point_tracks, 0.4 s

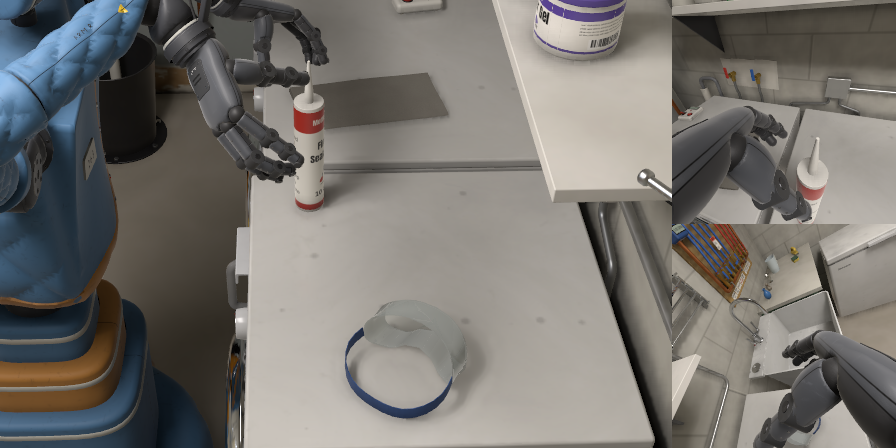R -49 -123 1243, 87 29 40, -9 89 -45, 96, tips 17 -13 122, 29 106 124, 6 107 125, -18 107 121. L -68 -251 1687, 32 92 24, -79 40 -46, 86, tips 17 5 124, 28 -97 125, 6 -98 125, -17 -98 121. Camera 1194, 1 -75 -67
0: (199.2, 83.2, 1.194)
1: (298.3, 77.9, 1.269)
2: (287.4, 161.1, 1.217)
3: (0.017, -0.013, 0.122)
4: (0.029, 0.106, 0.124)
5: (0.006, 0.107, 0.125)
6: (-0.018, 0.107, 0.121)
10: (267.0, -7.2, 1.658)
11: (265.1, 76.8, 1.662)
12: (319.0, 54.7, 1.711)
13: (0.017, 0.005, 0.124)
14: (0.028, -0.097, 0.125)
15: (0.006, -0.098, 0.125)
16: (-0.017, -0.098, 0.121)

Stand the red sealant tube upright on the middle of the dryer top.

0: (199.6, 83.8, 1.195)
1: (298.6, 78.5, 1.269)
2: (287.7, 161.7, 1.217)
10: (268.7, 0.3, 1.661)
11: (269.0, 83.1, 1.667)
12: (318.4, 62.7, 1.712)
13: (0.017, 0.001, 0.124)
14: (0.028, -0.092, 0.125)
15: (0.006, -0.093, 0.125)
16: (-0.017, -0.093, 0.121)
